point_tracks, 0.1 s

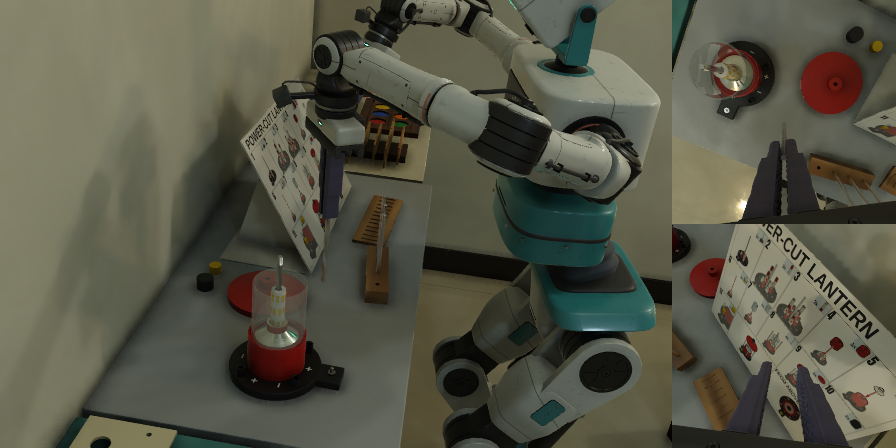R 5 -244 1654, -50 86 12, -58 -43 69, 30. L -12 -26 1244, -6 87 49, -38 -47 80, 6. Base. Camera 819, 7 -88 -48
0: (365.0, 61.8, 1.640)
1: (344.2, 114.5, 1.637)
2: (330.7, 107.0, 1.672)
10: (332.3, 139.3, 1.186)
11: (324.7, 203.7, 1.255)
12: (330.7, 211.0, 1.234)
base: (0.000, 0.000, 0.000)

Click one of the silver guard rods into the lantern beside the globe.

0: (364.8, 61.8, 1.641)
1: (344.0, 114.6, 1.637)
2: (330.5, 107.1, 1.672)
10: (301.3, 146.4, 1.173)
11: (295.3, 212.0, 1.239)
12: (299.7, 217.8, 1.222)
